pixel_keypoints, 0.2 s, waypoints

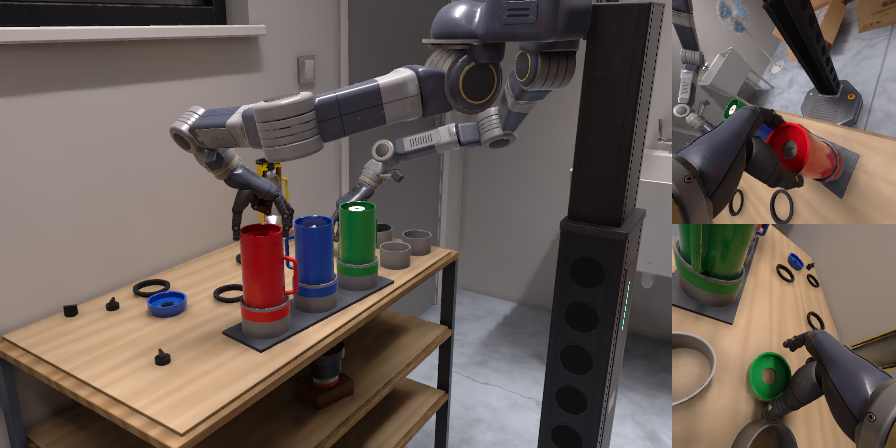R 48 26 1672, 1 95 31, -88 16 -45, 96, tips 15 -12 123, 23 104 125, 6 106 125, -10 40 66, -21 40 60. L -148 16 1199, 1 95 33, -97 9 -24, 79, tips 15 1 125, 24 -93 125, 6 -94 125, -10 -43 56, -22 -41 51. Base. Camera 615, -1 -95 -31

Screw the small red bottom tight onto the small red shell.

R516450500534508500498518500t500500500i500502500m500500500r500500500l500500499 L421423501404511511446511490t503453495i498526499m499524496r500500500l500500500 B500500500
